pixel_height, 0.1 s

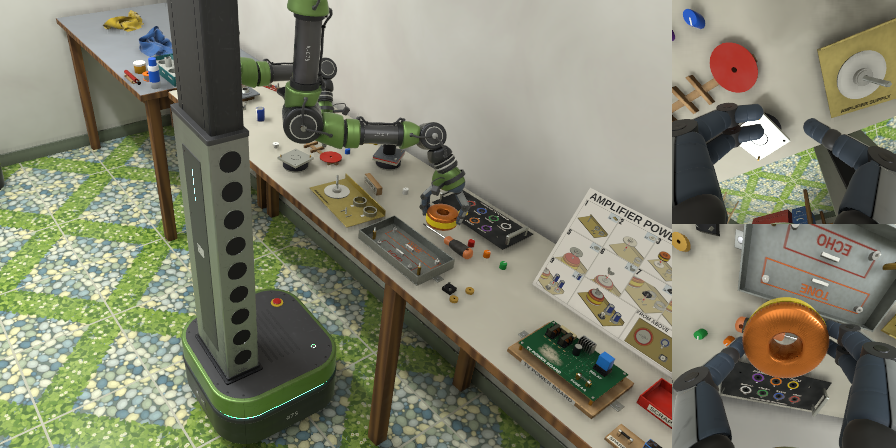R 342 973 1435, 0 100 -1, -85 1 53, 79, tips 0 -48 145, 12 49 147, -12 49 147. L 0 985 1857, 3 100 0, 6 -1 -100, 39, tips 0 28 130, 12 -28 131, -12 -27 131. Base. Camera 1101, 2 58 82, 100 -4 0

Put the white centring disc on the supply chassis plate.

R423201130501499501485t500540491i500467495m500466495 L315132114501496502494t500498499i500503500m500502500 B500500500
